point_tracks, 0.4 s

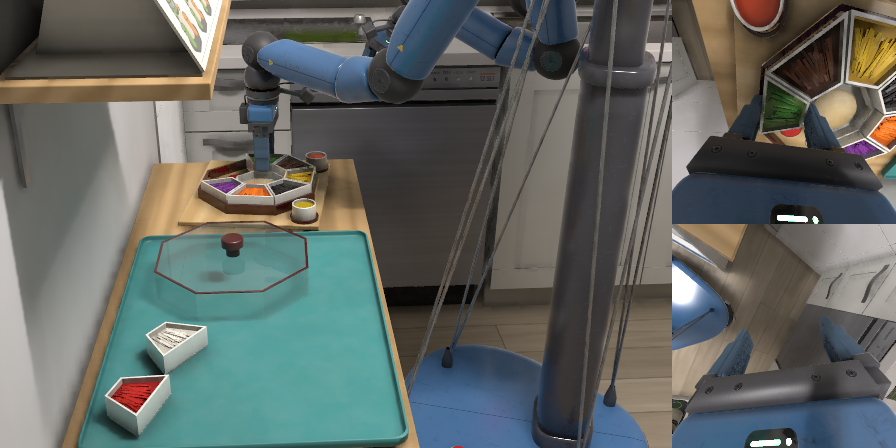R 96 -313 1901, -32 76 56, -66 -60 44, 94. L -145 -134 1737, -1 90 44, -7 44 -89, 59. Base. Camera 1479, 0 -90 -44
0: (397.3, 35.6, 1.834)
1: (395.5, 96.9, 1.875)
2: (360.6, 69.8, 1.926)
10: (262.0, 101.3, 1.684)
11: (261.1, 164.9, 1.702)
12: (266.6, 150.5, 1.772)
base: (0.000, 0.000, 0.000)

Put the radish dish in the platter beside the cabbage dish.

0: (397.2, 35.6, 1.834)
1: (395.5, 96.9, 1.875)
2: (360.5, 69.9, 1.926)
10: (262.1, 101.8, 1.684)
11: (260.6, 166.7, 1.697)
12: (267.0, 149.9, 1.778)
